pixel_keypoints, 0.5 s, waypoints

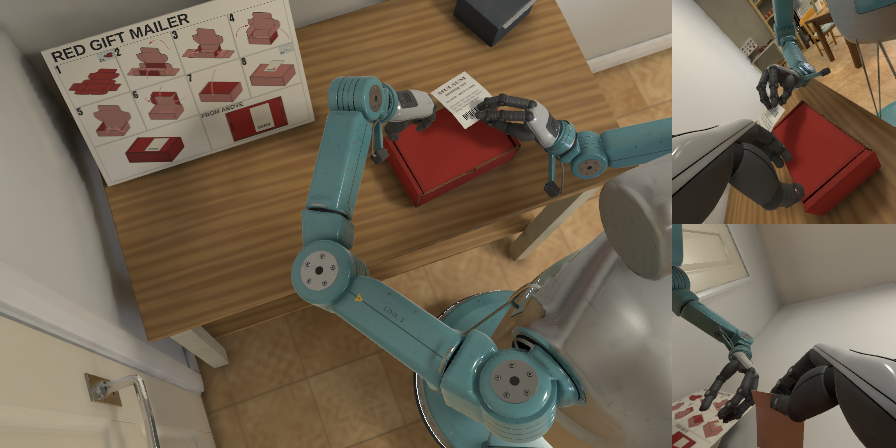R 260 -195 1313, -96 -19 19, -10 -42 -90, 0, tips 15 39 124, 21 49 125, 5 51 124. L 128 -169 1333, -1 29 96, -89 44 -14, 34, tips 15 -22 124, 21 -71 125, 4 -72 125. Base. Camera 2139, 1 -29 -96

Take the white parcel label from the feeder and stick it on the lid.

R707367497638355498639344494t501510496i499492497m500497498 L577314500556369500584348500t500500500i500500500m500500500 B500500500
